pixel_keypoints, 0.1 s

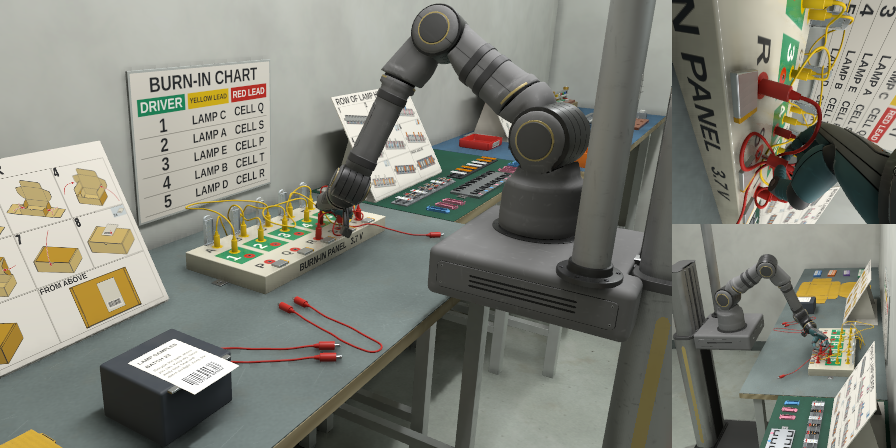R 13 -20 1424, 42 34 84, -84 -21 51, 1, tips 15 31 90, 15 51 91, 5 38 53. Base. Camera 499, 2 -95 -32

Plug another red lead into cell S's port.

R481456492508487494502486492t501509496i502492496m500500501 B500500500
